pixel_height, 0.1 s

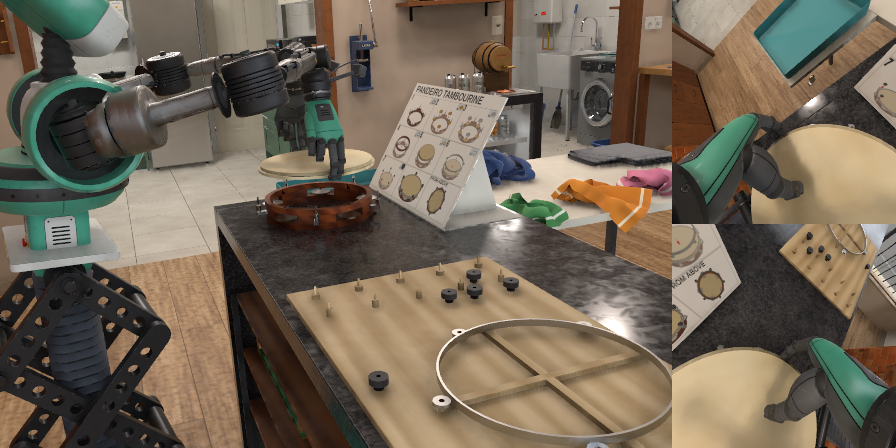R -34 302 1402, -13 91 39, 30 41 -86, 75, tips 15 2 125, 24 92 126, 6 92 125, -10 40 67, -22 39 60. L -98 300 1592, 13 91 -38, 30 -40 -87, 75, tips 15 -2 124, 24 -92 125, 7 -92 126, -10 -40 66, -21 -39 60. Base. Camera 444, -2 30 95, 100 6 0

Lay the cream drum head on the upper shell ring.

R327161143501500500485t500500500i500495501m500497501r500500500l500500500 L303146144499500500485t500500500i500506500m500503499r500500500l500500500 B500506502
